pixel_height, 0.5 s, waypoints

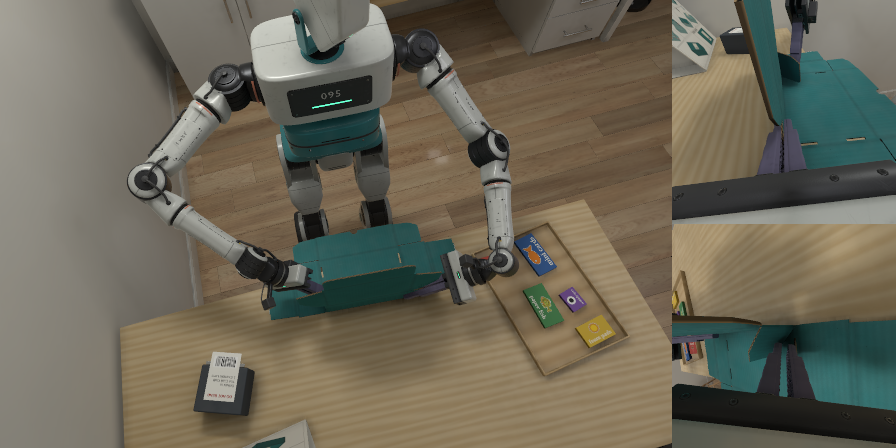R -110 1145 328, 63 77 -9, -76 64 11, 9. L 112 1132 323, -86 50 -13, -18 -4 98, 2. Base. Camera 1174, -7 90 43, 100 7 0

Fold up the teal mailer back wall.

R339301030500518499501 L407293040499499500498 B500500500
